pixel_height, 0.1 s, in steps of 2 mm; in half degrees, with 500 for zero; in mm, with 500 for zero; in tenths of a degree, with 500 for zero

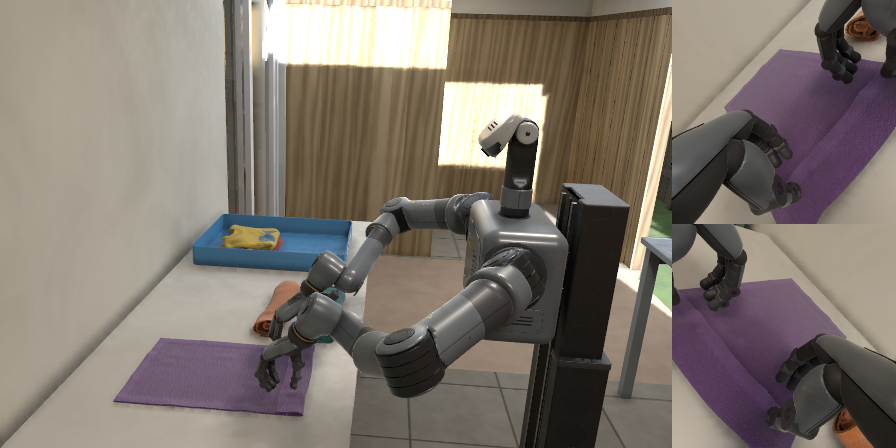R -91 753 1347, 6 100 0, -98 6 -20, 31, tips 17 23 124, 26 71 124, 6 71 124, -15 71 121. L -98 755 1176, 7 100 -1, 94 -7 -33, 30, tips 17 -24 124, 26 -70 125, 6 -70 125, -15 -70 121. Base. Camera 1605, 1 30 95, 100 -3 0

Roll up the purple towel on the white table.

R296341429500500509506t500496500i500503500m500503500r500503500 L288378428501500508507t500504500i500496500m500496500r500496500 B500500500
